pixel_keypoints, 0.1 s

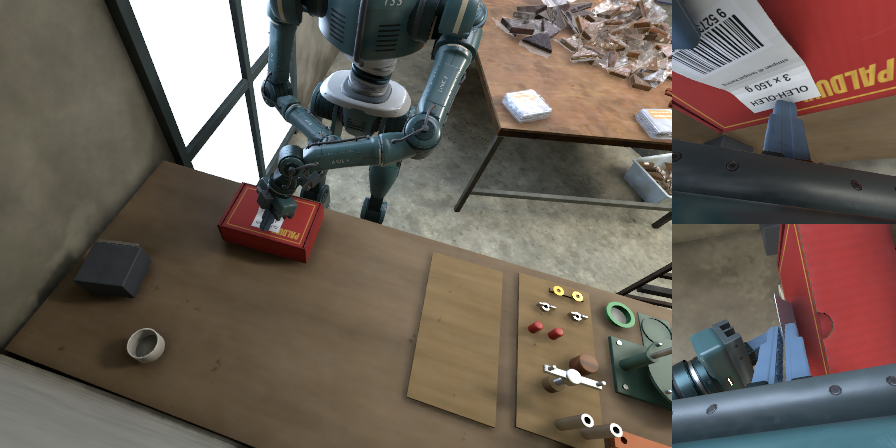R -153 -84 983, -69 66 -29, 0 40 92, 5. L -187 4 934, -41 71 58, 56 69 -46, 0. Base. Camera 878, 6 -56 -83

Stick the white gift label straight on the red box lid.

R475414500443449496446458504 L443450502431506502427498502 B500500500
